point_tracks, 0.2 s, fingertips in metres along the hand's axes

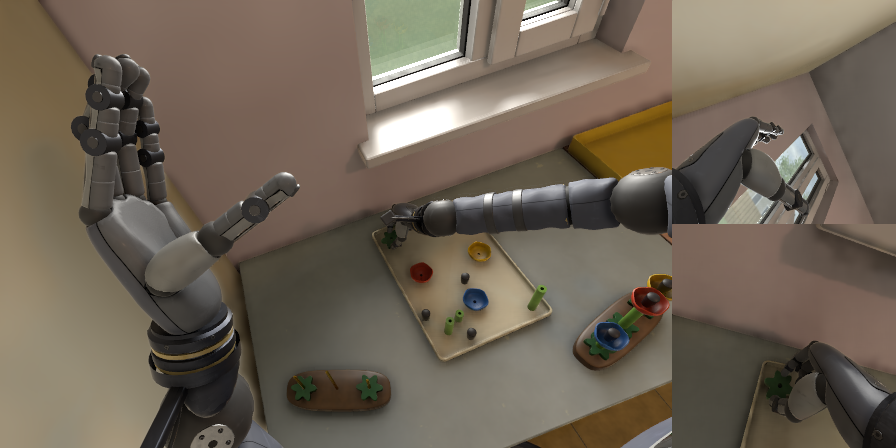R 141 32 933, -20 63 75, -14 -77 62, 19, tips 15 23 124, 15 69 125, 7 45 63, -10 42 56, -22 42 51. L -83 -53 225, 56 -78 -28, 83 55 10, 96, tips 15 12 123, 21 -106 124, 4 -106 125, -13 -107 122, -28 -104 102. Camera 811, -17 -60 -78
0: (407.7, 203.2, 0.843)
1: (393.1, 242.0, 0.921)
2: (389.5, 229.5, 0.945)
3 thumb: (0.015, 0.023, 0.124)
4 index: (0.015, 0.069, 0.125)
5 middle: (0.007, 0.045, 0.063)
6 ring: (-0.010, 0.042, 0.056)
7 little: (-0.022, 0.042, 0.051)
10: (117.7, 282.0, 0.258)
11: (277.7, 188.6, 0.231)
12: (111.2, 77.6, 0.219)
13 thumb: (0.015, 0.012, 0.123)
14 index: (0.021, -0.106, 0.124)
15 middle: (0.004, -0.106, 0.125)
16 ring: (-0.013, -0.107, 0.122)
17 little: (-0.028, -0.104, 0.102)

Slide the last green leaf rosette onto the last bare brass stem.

0: (403.2, 203.0, 0.808)
1: (388.5, 241.8, 0.888)
2: (385.5, 233.8, 0.903)
3 thumb: (0.016, 0.030, 0.123)
4 index: (0.016, 0.063, 0.124)
6 ring: (-0.011, 0.042, 0.057)
7 little: (-0.021, 0.042, 0.051)
10: (117.7, 283.0, 0.257)
11: (278.3, 189.1, 0.230)
12: (111.0, 78.0, 0.219)
